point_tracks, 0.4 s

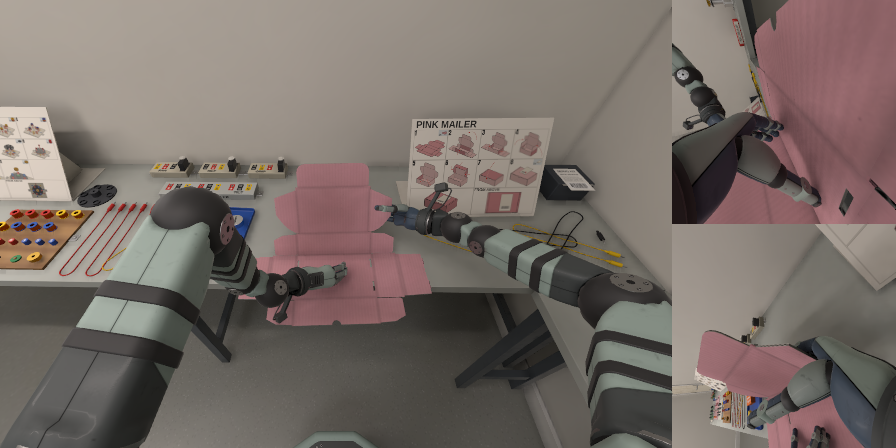R 100 -43 709, -98 -16 -6, -5 -10 99, 81, tips 13 -11 103, 18 79 106, 3 90 105, -11 90 102. L -30 131 745, 4 -10 99, -100 1 4, 81, tips 12 12 103, 17 -90 104, 3 -90 105, -11 -90 102. Base. Head 0 47. Camera 1447, 0 -68 -73
0: (418.5, 213.9, 0.717)
1: (377.6, 207.2, 0.659)
2: (370.2, 205.4, 0.759)
3: (0.013, -0.011, 0.103)
4: (0.018, 0.079, 0.106)
5: (0.003, 0.090, 0.105)
6: (-0.011, 0.090, 0.102)
10: (319.7, 286.0, 0.626)
11: (305.5, 271.5, 0.747)
12: (342.5, 271.3, 0.743)
13: (0.012, 0.012, 0.103)
14: (0.017, -0.090, 0.104)
15: (0.003, -0.090, 0.105)
16: (-0.011, -0.090, 0.102)
base: (0.000, 0.000, 0.000)
head: (-0.001, 0.821)

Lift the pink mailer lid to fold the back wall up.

0: (424.2, 218.7, 0.674)
1: (382.2, 226.7, 0.613)
2: (371.4, 213.2, 0.707)
3: (0.013, -0.010, 0.103)
4: (0.018, 0.085, 0.105)
6: (-0.010, 0.089, 0.102)
10: (319.7, 288.6, 0.630)
11: (306.9, 274.3, 0.752)
12: (341.2, 274.4, 0.747)
13: (0.024, 0.005, 0.105)
14: (0.026, -0.088, 0.105)
